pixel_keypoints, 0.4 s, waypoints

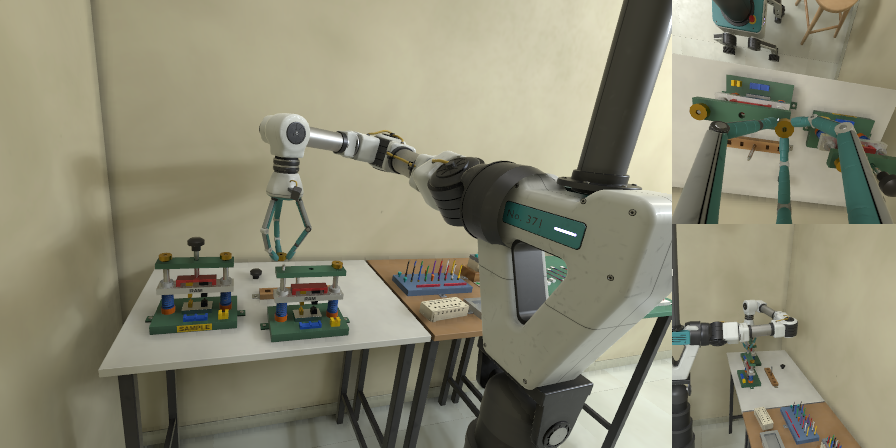R -134 75 792, -10 96 28, -99 -12 6, 23, tips 0 -17 199, 15 9 199, -16 10 199. Base. Camera 515, 10 -95 -28

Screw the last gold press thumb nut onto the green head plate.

R451479511454549514442548509t499509498i487495496m514492495 B500500500
